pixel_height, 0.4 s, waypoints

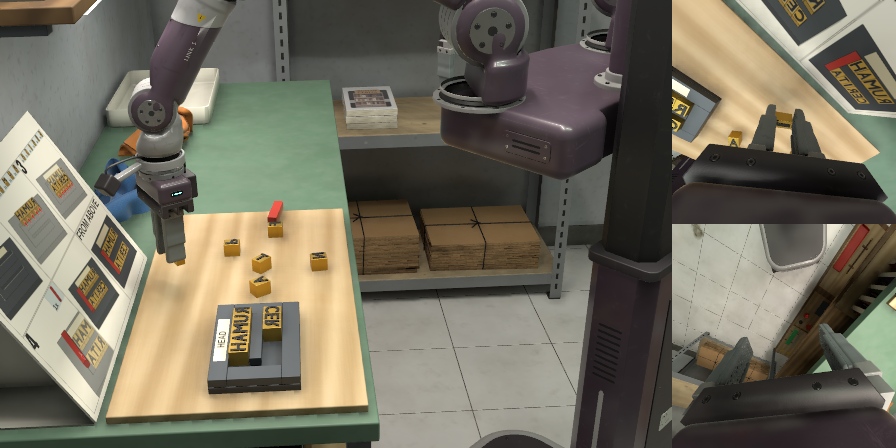R 232 476 1580, 0 100 0, -73 0 -69, 94. L -259 593 1136, 0 100 0, -55 0 84, 24. Base. Camera 675, -1 44 90, 100 2 0

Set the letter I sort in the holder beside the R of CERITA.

R463078200500500500500 L214274086500443499486 B500500500
